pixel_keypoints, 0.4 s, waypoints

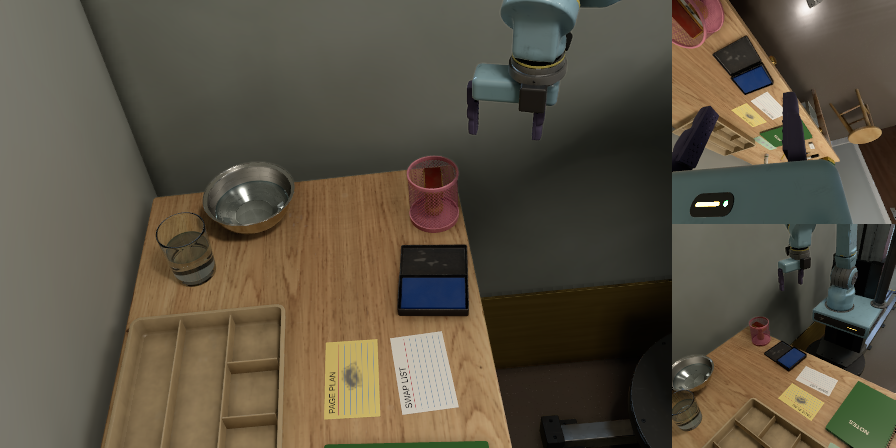R 261 -126 1002, 12 70 70, 95 13 -29, 72. Camera 1659, -12 -70 -70

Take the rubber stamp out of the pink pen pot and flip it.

R698242503671355497714360508
